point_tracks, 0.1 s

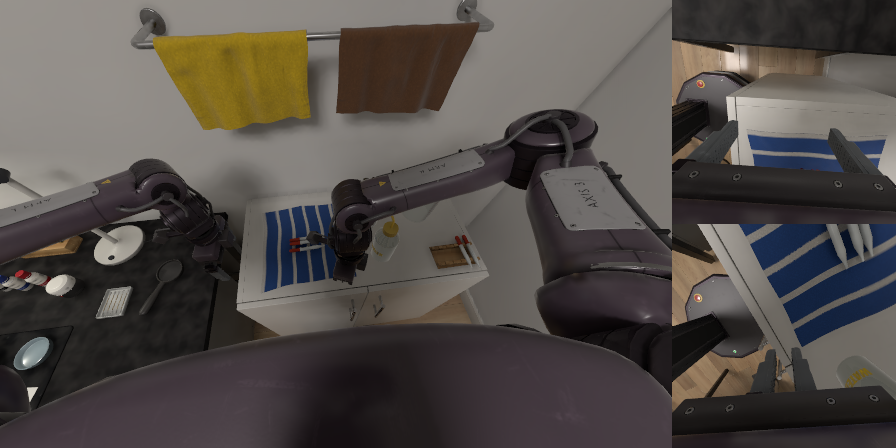R 29 133 618, -1 54 84, 26 -81 52, 18. L -300 90 622, 0 54 84, -11 -84 54, 110. Base. Camera 1045, 0 -54 -84
0: (347.8, 252.7, 0.517)
1: (343.7, 277.6, 0.609)
2: (346.9, 264.9, 0.628)
10: (206.0, 233.8, 0.521)
11: (230.4, 235.2, 0.657)
12: (223.4, 278.1, 0.587)
base: (0.000, 0.000, 0.000)

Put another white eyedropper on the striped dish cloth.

0: (368.1, 258.0, 0.505)
1: (359.9, 282.3, 0.597)
2: (364.5, 269.8, 0.616)
10: (206.1, 233.8, 0.521)
11: (230.4, 235.2, 0.657)
12: (223.4, 278.1, 0.587)
